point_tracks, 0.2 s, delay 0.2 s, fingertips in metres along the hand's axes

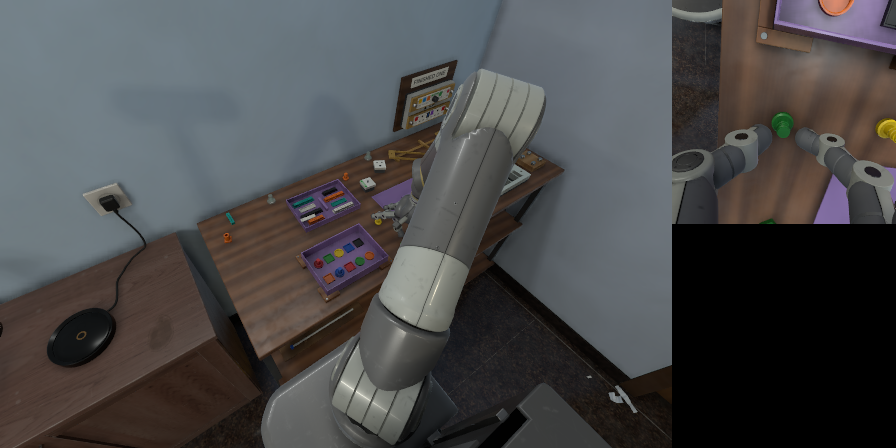R 234 41 1008, -3 62 79, -65 -61 46, 22, tips 0 -24 176, 30 124 157, 0 21 178, -30 124 157. Base. Camera 843, 0 -65 -76
0: (414.0, 211.9, 0.913)
1: (410.3, 239.3, 0.998)
2: (400.8, 231.4, 1.017)
3 thumb: (0.000, -0.024, 0.176)
4 index: (0.030, 0.124, 0.157)
5 middle: (0.000, 0.021, 0.178)
6 ring: (-0.030, 0.124, 0.157)
base: (0.000, 0.000, 0.000)

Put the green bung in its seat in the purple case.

0: (413.1, 215.6, 0.926)
1: (408.5, 241.3, 1.013)
2: (400.9, 234.9, 1.028)
3 thumb: (0.000, -0.019, 0.176)
5 middle: (0.000, 0.016, 0.178)
